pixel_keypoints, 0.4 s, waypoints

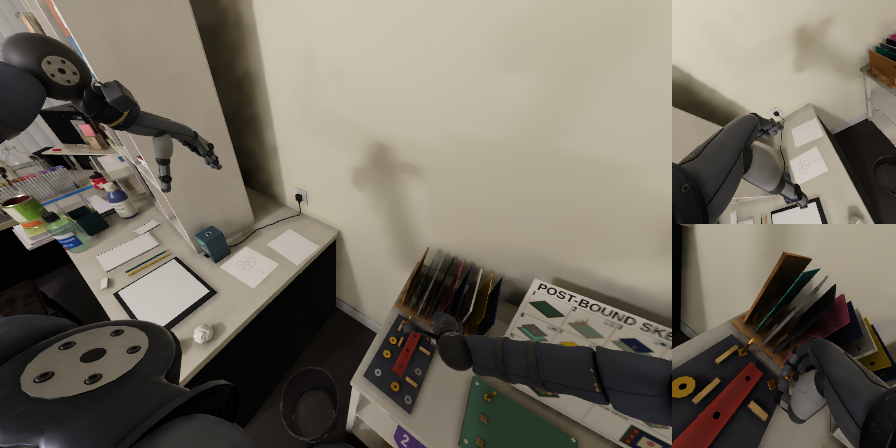R 298 340 689, 4 72 70, 43 -64 63, 0, tips 18 37 106, 20 53 108, 7 44 70, -9 40 62, -21 39 57. L -308 -106 481, 0 77 64, -48 56 -67, 96, tips 15 12 123, 21 -106 124, 4 -106 125, -13 -107 122, -28 -104 102. Base. Camera 738, 0 -77 -64

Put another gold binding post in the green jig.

R606638495t501504499i501496498m500500496r499500497l500501497 L330335500
